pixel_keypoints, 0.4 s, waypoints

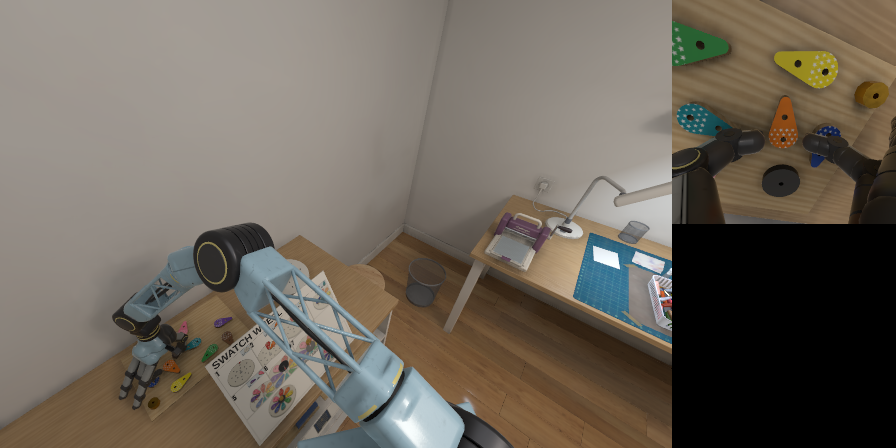R -565 473 908, -4 83 56, -41 50 -76, 42, tips 0 -34 158, 30 124 157, 0 31 161, -30 124 157. Base. Camera 1757, 0 -78 -63

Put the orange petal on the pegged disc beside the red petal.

R318670482339689488319717478t500500500i500500500m500499500r500500500 B500500500
